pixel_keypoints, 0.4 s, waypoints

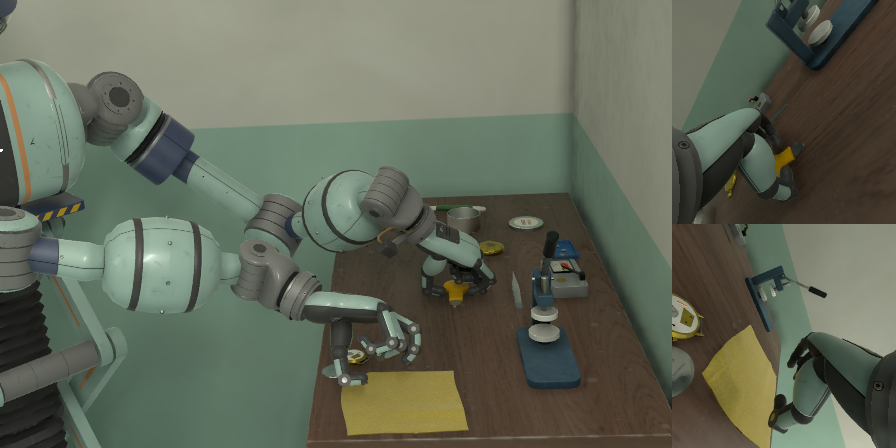R 65 193 1285, 38 88 -27, 91 -40 -3, 29, tips 16 17 107, 16 78 108, 6 43 74, -10 40 66. L 189 113 1593, 7 77 63, -100 3 8, 19, tips 17 -23 106, 17 -70 108, 7 -44 73, -10 -40 65. Camera 680, -6 -93 -35

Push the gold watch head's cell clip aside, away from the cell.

R514599500531739500570714500t500500500i500500500m500500500r500500500 L617499492604589493632587492t500500500i500500500m500500500r500500500
